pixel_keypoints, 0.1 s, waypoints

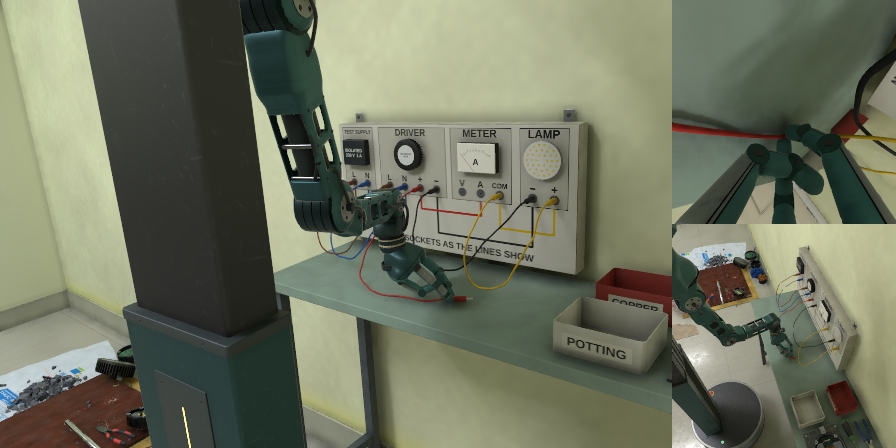R 238 158 1242, 75 66 -1, 61 -70 -37, 17, tips 0 29 106, 9 5 154, -9 5 154. Base. Camera 1357, -9 -96 -26

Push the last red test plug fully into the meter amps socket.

R564525492599589494613568491t500500499i481489487m519489487 B500500500
